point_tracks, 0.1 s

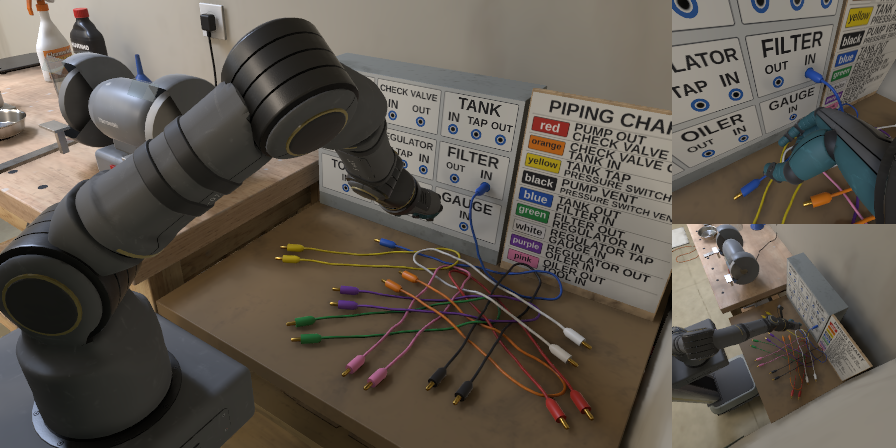R 128 -18 918, -16 29 95, 99 10 13, 16, tips 13 19 105, 13 60 105, 5 36 63. Base. Camera 550, -1 -86 -51
0: (432.6, 188.1, 0.805)
1: (399.4, 211.2, 0.916)
2: (419.8, 213.4, 0.921)
3: (0.013, 0.019, 0.105)
4: (0.013, 0.060, 0.105)
5: (0.005, 0.036, 0.063)
base: (0.000, 0.000, 0.000)

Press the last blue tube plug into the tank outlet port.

0: (448.7, 193.3, 0.817)
1: (402.8, 219.6, 0.916)
2: (420.6, 216.7, 0.931)
3: (0.012, 0.019, 0.105)
4: (0.012, 0.060, 0.105)
